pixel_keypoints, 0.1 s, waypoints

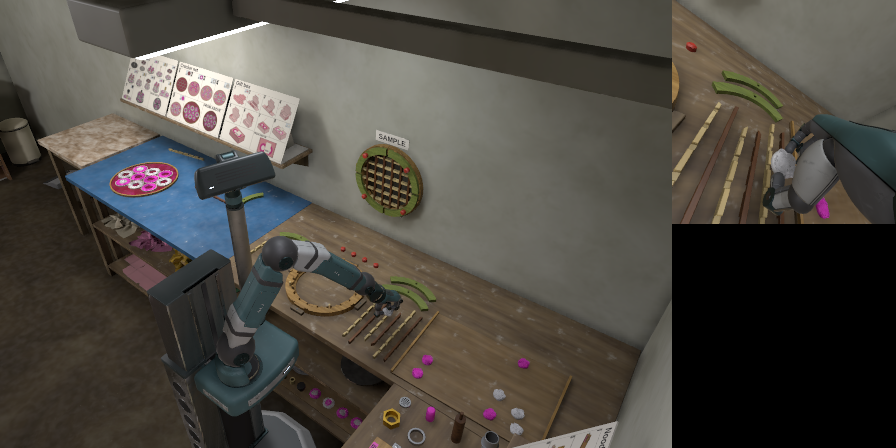R 187 322 1754, 1 81 59, 89 -28 36, 20, tips 17 22 106, 17 71 108, 6 44 63. Base. Camera 1393, -1 -81 -59

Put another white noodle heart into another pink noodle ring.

R546589508542627510548624507t501504499i501495498m500500501 B500500500
